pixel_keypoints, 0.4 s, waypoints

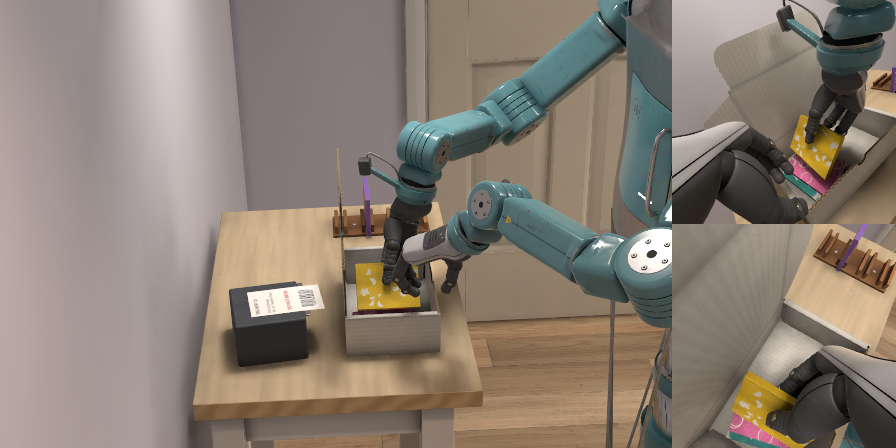R 82 88 1793, -22 94 -25, 3 26 96, 4, tips 15 37 124, 22 55 125, 4 56 125. L 144 93 1698, 10 68 72, 98 5 -19, 30, tips 15 -25 125, 21 -69 125, 4 -69 125. Base. Camera 1798, -4 -89 -45

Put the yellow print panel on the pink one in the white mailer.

R565493504550596505550599503t501502500i500499500m500499499 L590510500608590500579588500t500500500i500500500m500499500 B500500500
